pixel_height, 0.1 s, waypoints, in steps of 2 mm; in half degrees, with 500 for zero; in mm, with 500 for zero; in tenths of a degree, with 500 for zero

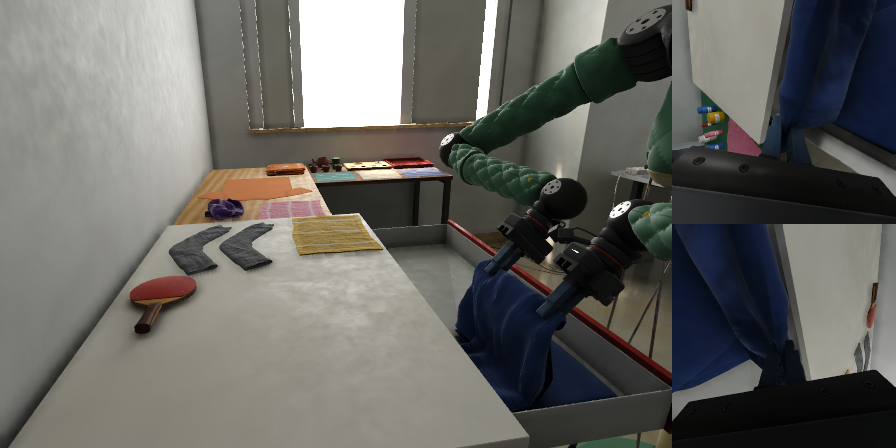R 336 381 801, -66 74 -10, -73 -67 -11, 7. L 366 380 623, -66 74 -10, 73 67 12, 9. Base. Camera 1285, -1 32 95, 100 2 0

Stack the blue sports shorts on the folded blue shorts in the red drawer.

R502279440501499498497 L559322442500500498497 B500500500
